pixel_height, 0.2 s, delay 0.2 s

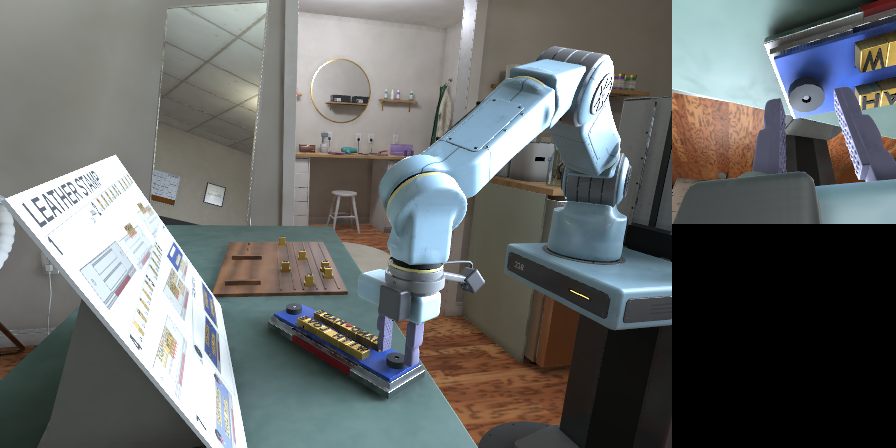R 101 264 477, 0 100 1, -64 0 77, 35. Base. Camera 312, 1 21 98, 100 -4 0

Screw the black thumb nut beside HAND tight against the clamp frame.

R410347049499390499500 B500500500
